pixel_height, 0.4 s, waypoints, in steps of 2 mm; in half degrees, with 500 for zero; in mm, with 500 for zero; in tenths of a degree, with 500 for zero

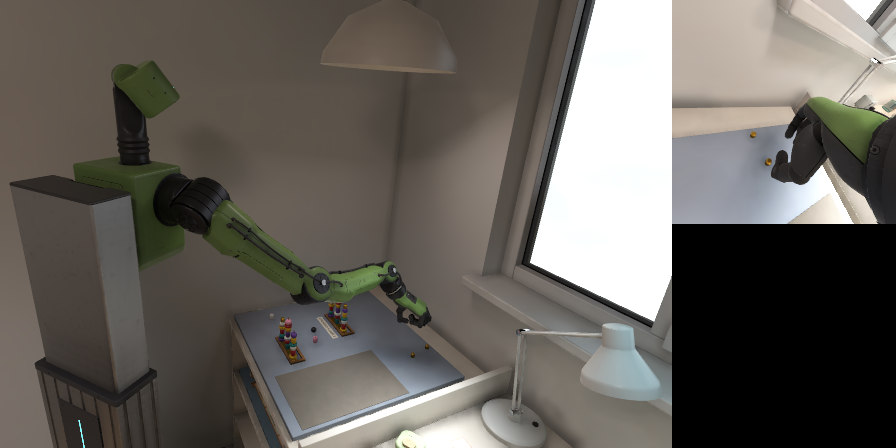R 299 735 1133, 6 99 12, 97 -3 -24, 13, tips 18 27 106, 17 67 107, 6 44 74, -10 40 66. Base. Camera 1624, 2 33 94, 100 -7 0

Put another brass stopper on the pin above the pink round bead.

R414326445501504500501t500500500i500500500m500500500r500500500 B500500500
